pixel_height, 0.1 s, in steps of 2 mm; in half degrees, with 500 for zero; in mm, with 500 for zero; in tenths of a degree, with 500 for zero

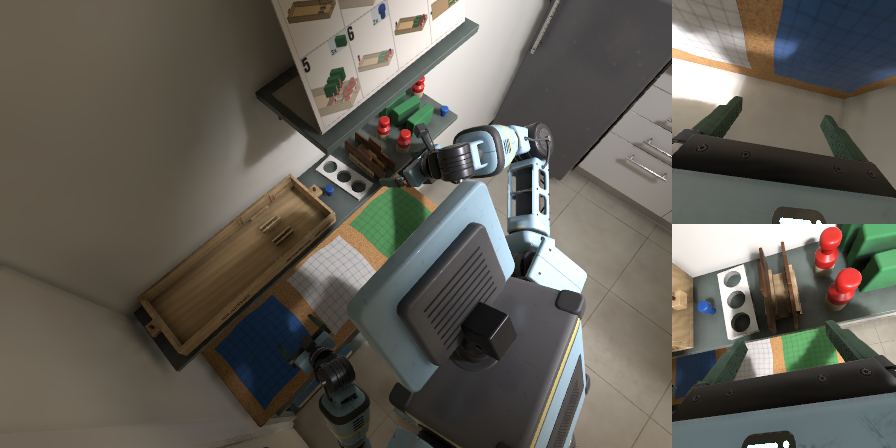R 134 835 572, -45 76 46, 71 0 70, 110. L -159 1122 202, -58 57 58, -70 1 -71, 110. Base. Camera 1978, -4 90 44, 100 4 0

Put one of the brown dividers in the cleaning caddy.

R399167572 L296332428 B505508500
